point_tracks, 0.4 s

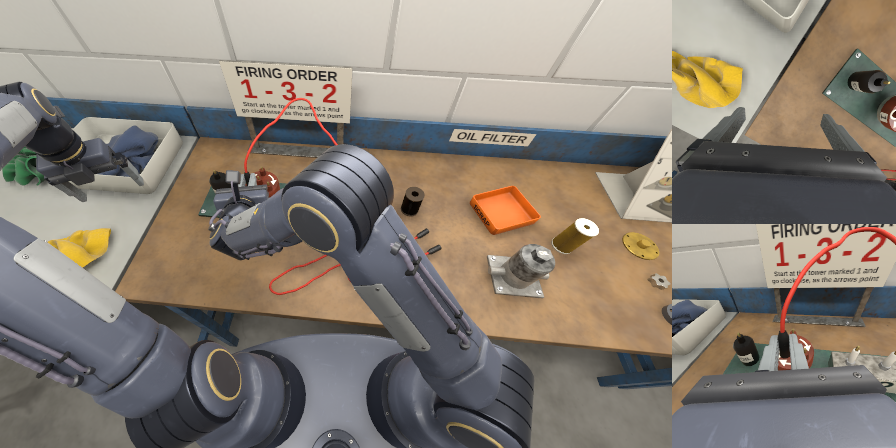R -220 -112 705, -13 -62 77, 99 -11 8, 14. L -516 -83 644, -6 43 90, 92 -33 22, 110. Base. Head 0 56. Camera 700, 0 -55 -83
0: (240.8, 205.9, 0.612)
1: (240.1, 179.0, 0.704)
2: (254.0, 177.7, 0.707)
10: (67.7, 152.0, 0.536)
11: (139.8, 178.2, 0.658)
12: (77.5, 195.4, 0.630)
base: (0.000, 0.000, 0.000)
head: (0.001, 0.984)

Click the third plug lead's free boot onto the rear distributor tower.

0: (255.9, 194.5, 0.669)
1: (250.3, 165.6, 0.746)
2: (257.9, 164.3, 0.749)
10: (67.7, 152.1, 0.536)
11: (139.7, 178.2, 0.658)
12: (77.4, 195.5, 0.630)
